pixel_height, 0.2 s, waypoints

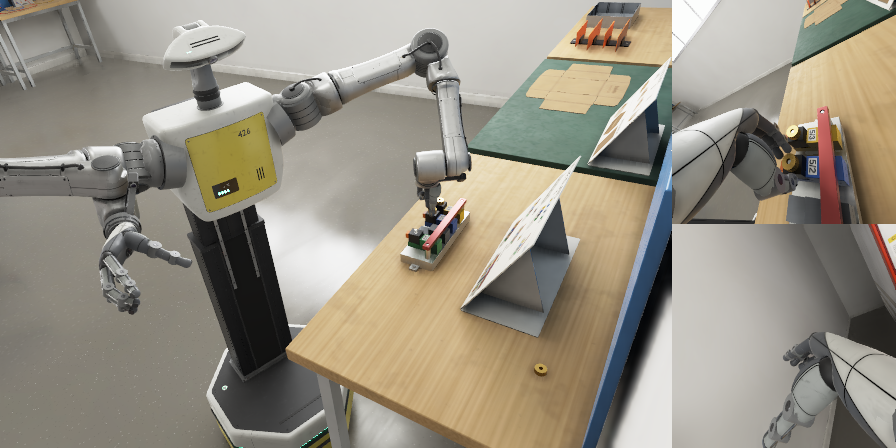R -351 508 619, 84 31 -44, -41 -17 -90, 104, tips 9 -10 133, 25 112 135, 7 113 135, -11 113 131. L 195 840 1234, 0 100 0, -7 0 -100, 31, tips 15 -27 134, 25 -74 135, 7 -74 135, -11 -43 71. Base. Camera 935, -6 57 82, 99 11 0

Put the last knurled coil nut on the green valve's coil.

R159275427 L431200122500501500505t500503500i500497500m500496500r500500500
